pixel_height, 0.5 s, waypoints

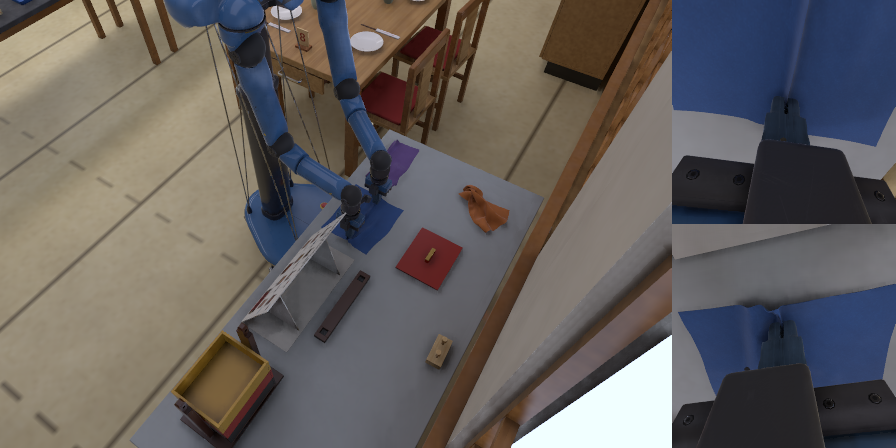R 50 1511 1025, 0 100 0, -83 0 55, 2. L 159 1512 1187, 0 100 0, -83 0 56, 2. Base. Camera 1531, 0 82 58, 100 0 0

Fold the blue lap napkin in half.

R352226063500500500498 L379192062500500500498 B500500500
